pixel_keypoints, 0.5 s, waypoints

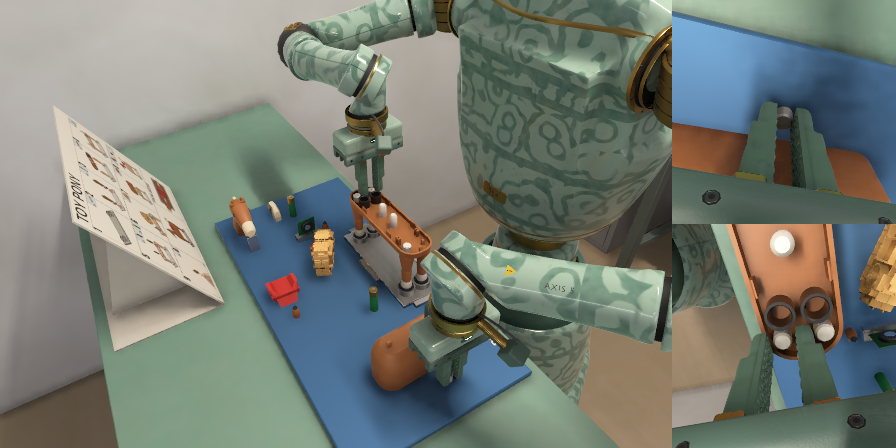R 62 -69 888, 9 76 64, -88 36 -31, 19. L 162 211 700, 9 76 65, -88 36 -31, 12. Base. Camera 657, -8 -76 -64

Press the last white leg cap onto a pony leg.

R521331479536417479514427482 L614542458602640465614630460
